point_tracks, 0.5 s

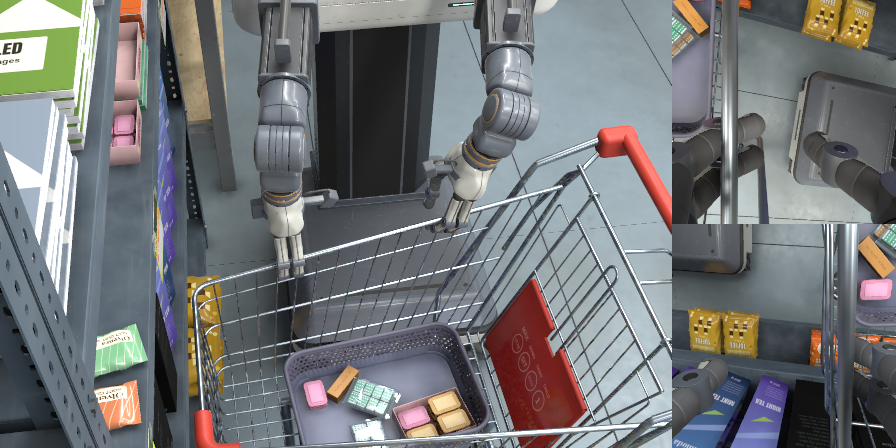R -83 38 1449, -3 57 82, 23 80 -55, 74, tips 0 -46 145, 12 45 147, -12 45 147. L 160 -19 1487, -36 56 74, -23 -83 51, 25, tips 0 21 145, 12 -20 147, -12 -20 146. Camera 1913, -1 -68 -73
0: (281.1, 202.0, 1.351)
1: (277.0, 223.1, 1.475)
2: (288.8, 271.3, 1.423)
3: (0.000, -0.046, 0.145)
4: (0.012, 0.045, 0.147)
5: (-0.012, 0.045, 0.147)
10: (468.5, 166.4, 1.398)
11: (429.6, 200.1, 1.499)
12: (437.5, 222.6, 1.476)
13: (0.000, 0.021, 0.145)
14: (0.012, -0.020, 0.147)
15: (-0.012, -0.020, 0.146)

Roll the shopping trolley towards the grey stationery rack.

0: (280.7, 187.8, 1.370)
1: (277.0, 209.9, 1.494)
2: (288.1, 256.9, 1.443)
4: (0.012, 0.043, 0.146)
5: (-0.012, 0.044, 0.146)
10: (468.4, 160.9, 1.404)
11: (430.4, 197.2, 1.502)
12: (437.0, 215.4, 1.484)
13: (0.000, 0.022, 0.146)
14: (0.012, -0.003, 0.141)
15: (-0.012, -0.021, 0.146)
